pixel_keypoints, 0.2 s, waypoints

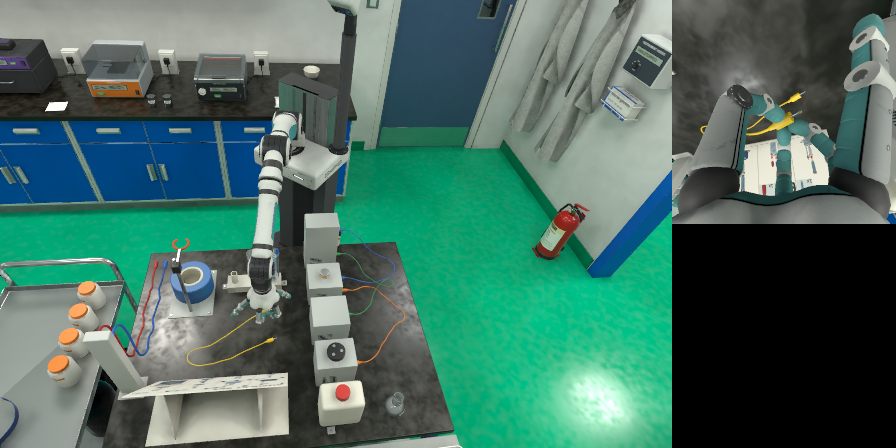R -247 310 1374, -8 71 70, 43 66 -62, 10, tips 0 -13 132, 100 -33 140, 7 11 132, -8 11 132, -100 -32 140. Base. Camera 1330, 8 -70 -71

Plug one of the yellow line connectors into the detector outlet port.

R426585467426613467429621471t500507495i495502503m497494496r503495496l506502504 B500500500
